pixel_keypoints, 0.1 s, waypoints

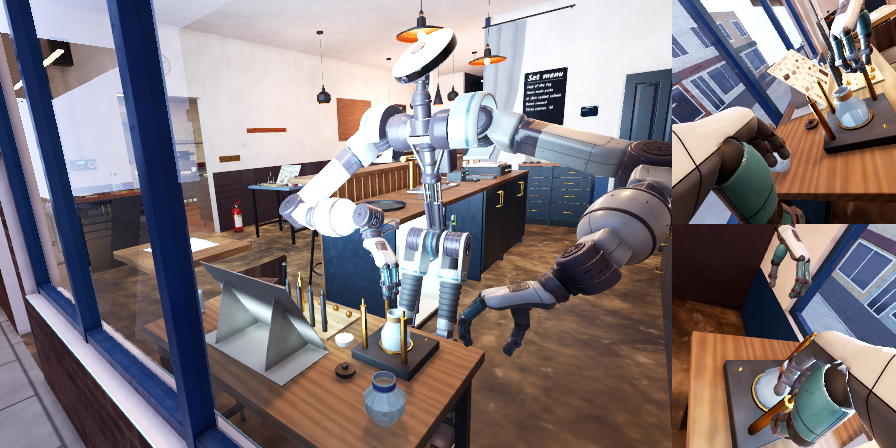R 163 211 1112, 6 98 17, 17 16 -97, 22, tips 21 37 153, 33 79 155, 9 79 155. L 338 260 786, -20 94 27, 96 25 -14, 68, tips 21 -14 153, 34 -102 155, 9 -102 154. Base. Camera 1338, -6 -97 -22

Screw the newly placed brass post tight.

R548543499545594501556601498t500500500i500500500m500500500 L668601500671682499628664501t500500500i500500500 B499500500
